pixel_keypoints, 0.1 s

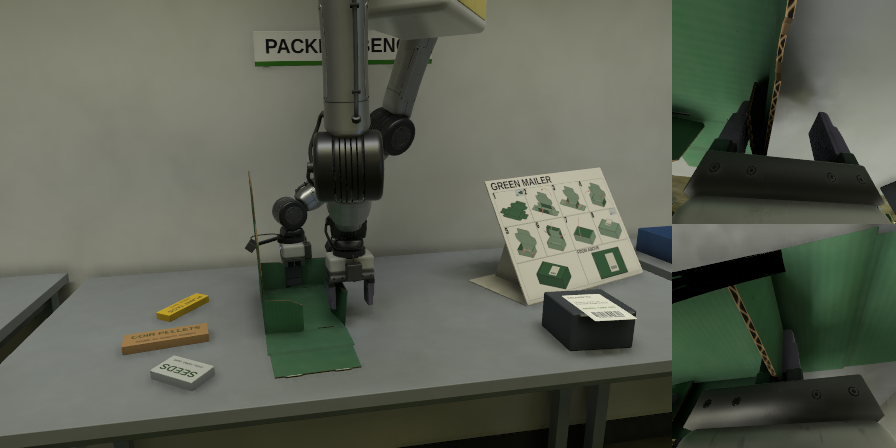R -107 141 1216, 4 97 24, -20 -22 95, 3. L 31 163 1041, 3 97 23, 98 -8 20, 70. Base. Camera 1245, -3 -97 -24

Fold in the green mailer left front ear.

R455515501457585504457581498 L513531500532607500495614501 B500500500
